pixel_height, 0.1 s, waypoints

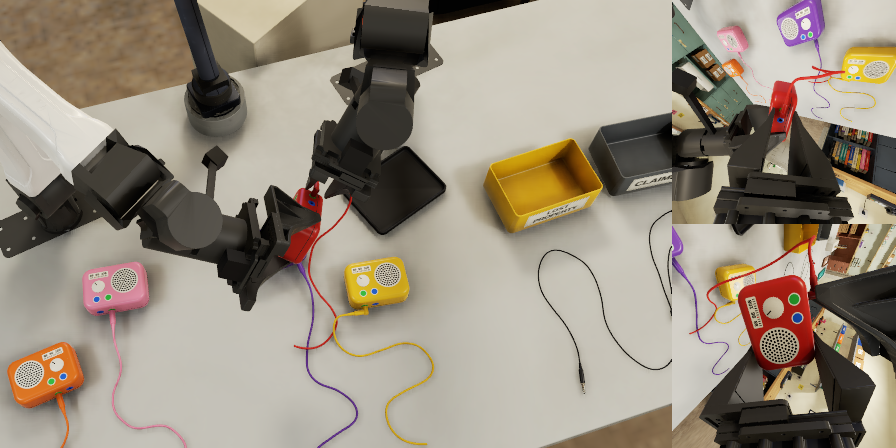R -33 834 415, 87 49 0, 45 -80 40, 65. L -9 815 476, -45 79 -41, 89 38 -25, 24. Camera 1041, 1 89 46, 100 -1 0

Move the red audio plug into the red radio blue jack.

R299234207501500501490 L319184226501500499500
